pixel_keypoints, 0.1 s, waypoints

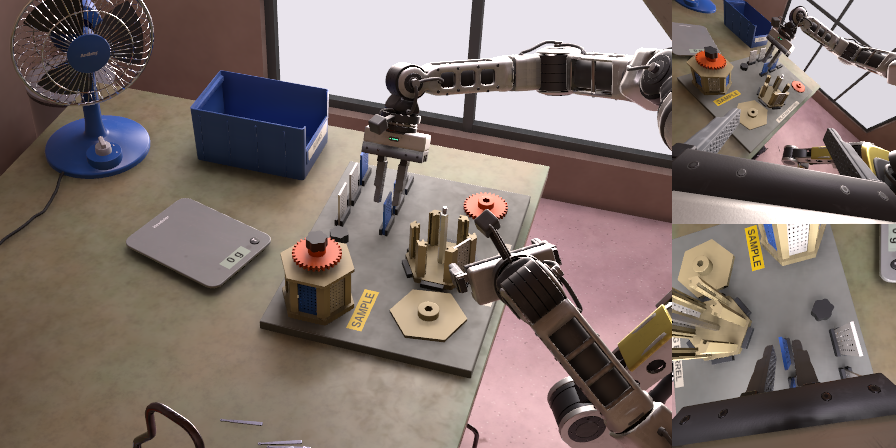R 92 -48 1999, -15 97 18, -95 -20 25, 23. L 224 49 1562, -7 -16 99, 96 -29 2, 110. Base. Camera 2006, -1 -78 -63

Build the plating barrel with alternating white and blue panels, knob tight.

R561360500555460501545457498 B499500500
